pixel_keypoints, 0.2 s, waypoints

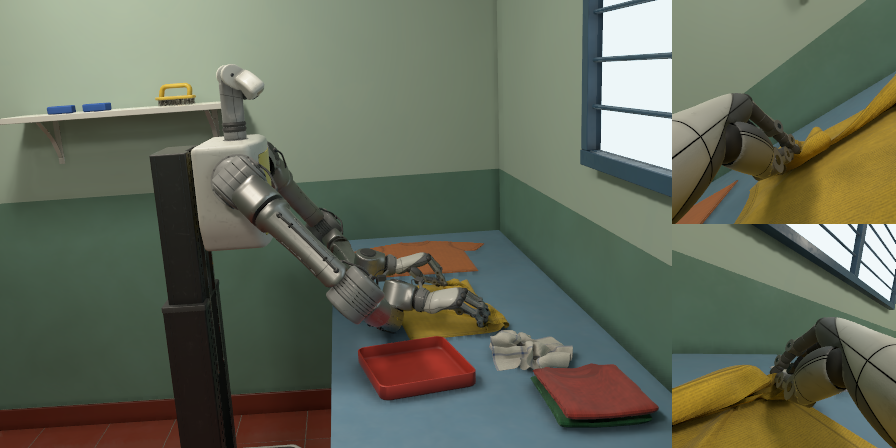R 384 245 1740, 81 58 10, 45 -50 -74, 0, tips 20 55 129, 28 63 136, 7 60 135, -11 55 132. L 315 181 2011, 72 68 16, -69 71 9, 0, tips 20 -57 130, 29 -62 138, 5 -45 129, -11 -52 132. Base. Camera 1482, -7 -97 -22

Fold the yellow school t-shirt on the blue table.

R607600501641641501646637501t503528482i493474488m499487493r500501500 L574548500599591500604584500t503470480i489532484m500500500r500500500 B500500500
